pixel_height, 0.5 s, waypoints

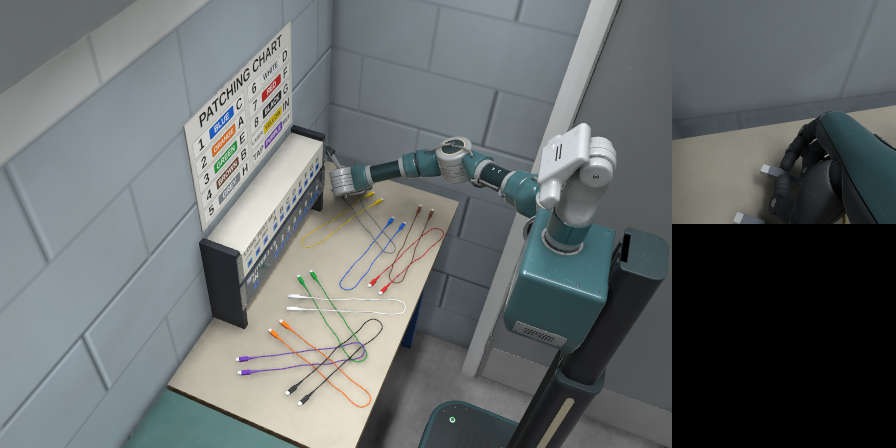R 92 1317 1444, -26 85 46, 83 -5 55, 0, tips 17 35 106, 19 56 108, 6 45 63, -10 43 56, -22 42 51. Base. Camera 1345, 3 72 69, 100 -4 0

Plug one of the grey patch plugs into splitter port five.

R360158137500499499501t502513493i502488492m500499501r500500499l501499500 B500499500
